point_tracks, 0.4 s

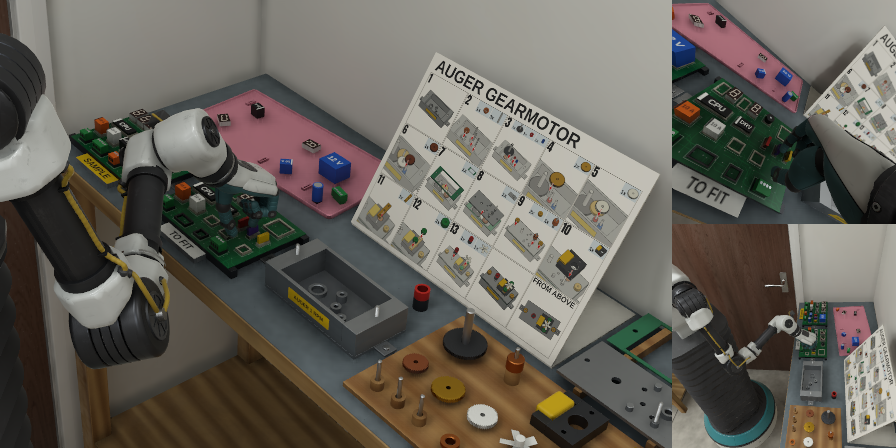R -140 0 1694, -5 81 59, 76 -35 55, 13, tips 15 27 125, 16 65 125, 7 43 74, -10 40 66, -21 39 59. Base. Camera 1039, 6 -81 -58
0: (243.1, 156.0, 1.624)
1: (234.0, 226.7, 1.685)
2: (251.3, 219.2, 1.703)
3: (0.015, 0.027, 0.125)
4: (0.016, 0.065, 0.125)
5: (0.007, 0.043, 0.074)
6: (-0.010, 0.040, 0.066)
7: (-0.021, 0.039, 0.059)
base: (0.000, 0.000, 0.000)

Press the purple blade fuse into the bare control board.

0: (243.5, 169.9, 1.634)
1: (231.8, 240.8, 1.692)
2: (249.9, 233.6, 1.711)
4: (0.015, 0.069, 0.126)
5: (0.007, 0.043, 0.073)
7: (-0.021, 0.040, 0.059)
